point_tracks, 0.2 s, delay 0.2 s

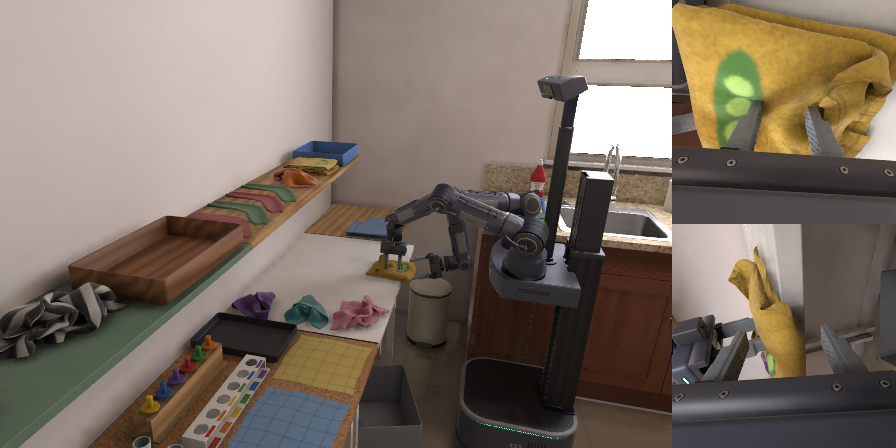R 352 203 2230, -97 18 16, 21 95 24, 75. L 255 193 2207, 0 93 38, -95 -11 28, 45. Base. Camera 1670, 1 -94 -33
0: (439.5, 263.6, 2.210)
1: (411.0, 258.2, 2.218)
2: (414.6, 277.6, 2.241)
10: (393.0, 241.7, 2.162)
11: (384.7, 265.1, 2.216)
12: (399.1, 267.1, 2.198)
base: (0.000, 0.000, 0.000)

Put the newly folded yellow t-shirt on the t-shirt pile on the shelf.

0: (437.5, 263.5, 2.210)
1: (409.0, 258.1, 2.218)
2: (412.7, 277.5, 2.241)
10: (393.0, 242.0, 2.163)
11: (384.7, 265.4, 2.217)
12: (399.0, 267.5, 2.198)
